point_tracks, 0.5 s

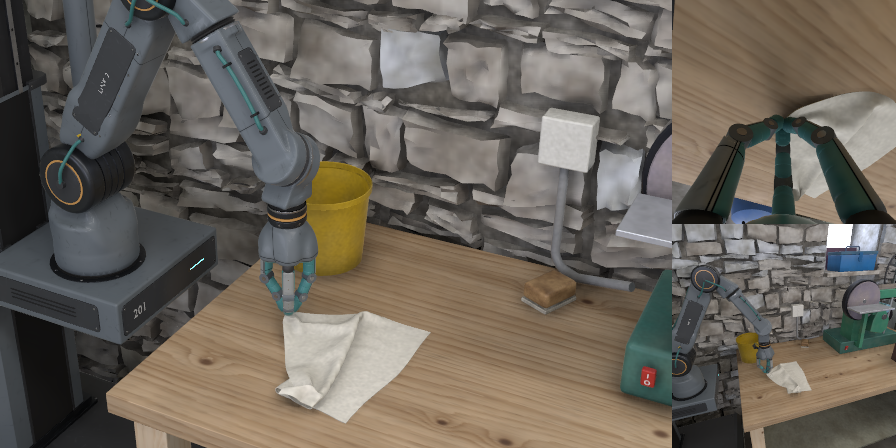R -73 125 1711, 0 88 48, 89 22 -41, 0, tips 0 -8 148, 3 4 147, -7 2 147. Camera 969, 0 -88 -48
0: (286.7, 236.0, 1.654)
1: (282.8, 301.0, 1.716)
2: (293.8, 304.2, 1.707)
3: (0.000, -0.008, 0.148)
4: (0.003, 0.004, 0.147)
5: (-0.007, 0.002, 0.147)

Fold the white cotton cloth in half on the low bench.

0: (338.9, 207.2, 1.610)
1: (326.2, 275.3, 1.670)
2: (351.3, 278.0, 1.663)
3: (0.000, 0.012, 0.136)
4: (-0.019, -0.011, 0.130)
5: (0.016, -0.010, 0.131)
